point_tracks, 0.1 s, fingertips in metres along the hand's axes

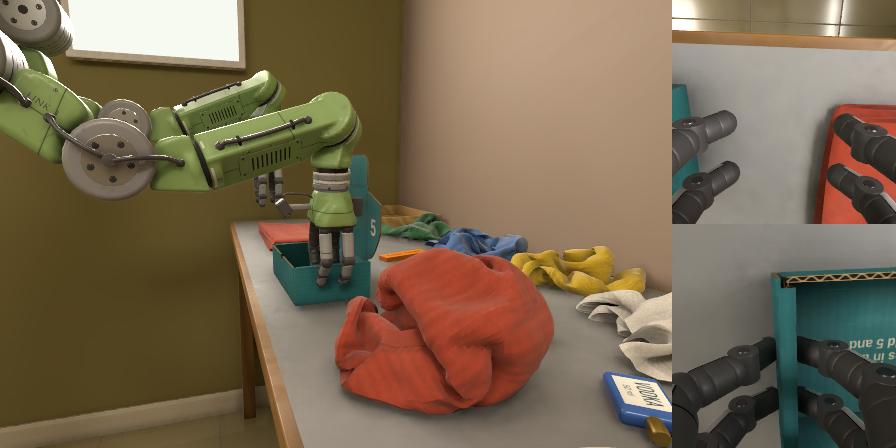R -10 89 669, -2 97 23, -30 -23 93, 3, tips 19 -9 146, 18 10 146, -18 10 146, -18 -9 146. L -166 -61 960, 0 99 15, -30 -15 94, 60, tips 18 38 147, 18 -38 147, -18 -37 146, -18 37 146. Base. Camera 241, 0 -99 -16
0: (330.1, 206.1, 0.641)
1: (330.8, 277.6, 0.658)
2: (327.0, 272.9, 0.680)
3 thumb: (0.019, -0.009, 0.146)
4 index: (0.018, 0.010, 0.146)
5 middle: (-0.018, 0.010, 0.146)
6 ring: (-0.018, -0.009, 0.146)
10: (265.7, 148.2, 0.941)
11: (264.8, 196.7, 0.997)
12: (269.4, 199.6, 0.922)
13 thumb: (0.018, 0.038, 0.147)
14 index: (0.018, -0.038, 0.147)
15 middle: (-0.018, -0.037, 0.146)
16 ring: (-0.018, 0.037, 0.146)
base: (0.000, 0.000, 0.000)

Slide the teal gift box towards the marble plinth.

0: (332.0, 207.1, 0.641)
1: (332.2, 278.1, 0.661)
2: (328.8, 273.9, 0.679)
3 thumb: (0.019, 0.015, 0.131)
4 index: (0.018, -0.024, 0.123)
5 middle: (-0.018, -0.024, 0.123)
6 ring: (-0.018, 0.026, 0.123)
10: (267.0, 149.0, 0.942)
11: (266.0, 197.4, 0.998)
12: (270.7, 200.3, 0.923)
15 middle: (-0.018, -0.038, 0.146)
16 ring: (-0.018, 0.038, 0.146)
base: (0.038, -0.011, 0.000)
